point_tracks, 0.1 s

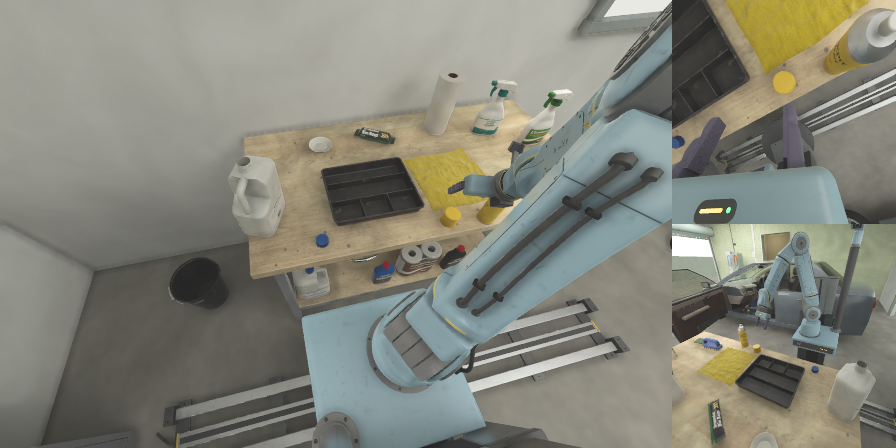R 367 -76 645, 1 6 100, 99 10 -2, 72. Base. Camera 679, 0 -55 -83
0: (514.9, 182.0, 0.525)
1: (463.6, 190.6, 0.646)
2: (500.7, 194.2, 0.644)
base: (0.000, 0.000, 0.000)

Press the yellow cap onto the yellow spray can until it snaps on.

0: (510.7, 189.3, 0.542)
1: (461.4, 195.1, 0.663)
2: (497.4, 198.0, 0.662)
